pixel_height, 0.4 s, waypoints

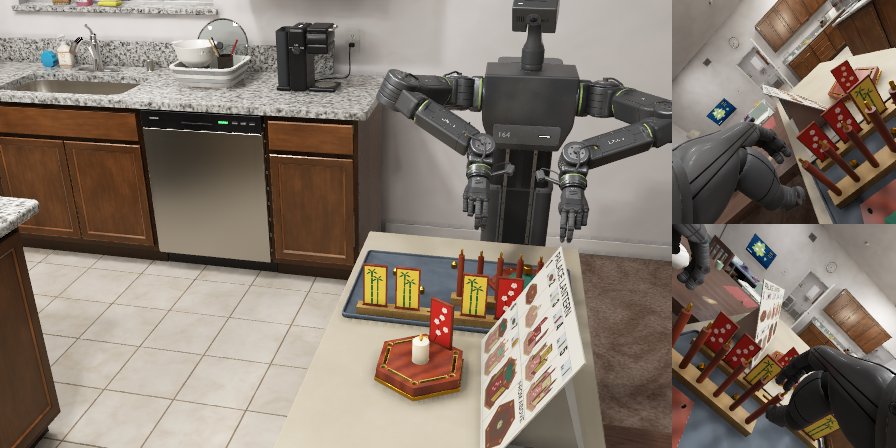R 346 778 1622, -6 97 -25, -21 -26 -94, 26, tips 13 20 105, 20 59 106, 5 59 105, -8 34 56, -18 33 50. L 537 781 1555, -5 97 -24, 21 25 95, 38, tips 13 -14 104, 20 -64 105, 5 -64 105, -8 -34 56, -18 -33 50. Base. Camera 979, -1 43 90, 100 2 0

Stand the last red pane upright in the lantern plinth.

R479223201500500500499t500500500i499499500m499500500r500500500l500500500 L551257189505502499489t500494500i500506500m500506500r499500500l501500500 B500500500
